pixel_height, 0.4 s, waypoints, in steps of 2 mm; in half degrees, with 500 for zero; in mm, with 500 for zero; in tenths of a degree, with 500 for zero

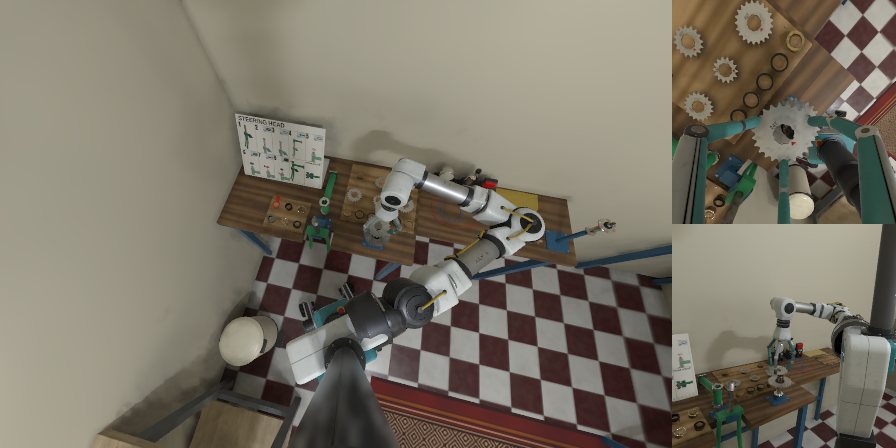R 172 859 324, 0 100 1, -6 1 -100, 81, tips 0 -46 199, 40 24 199, -41 24 199. Base. Camera 1785, 0 93 36, 100 0 0

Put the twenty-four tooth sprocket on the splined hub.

R378229457499489500485t500508499i489494499m510495499 B500500500
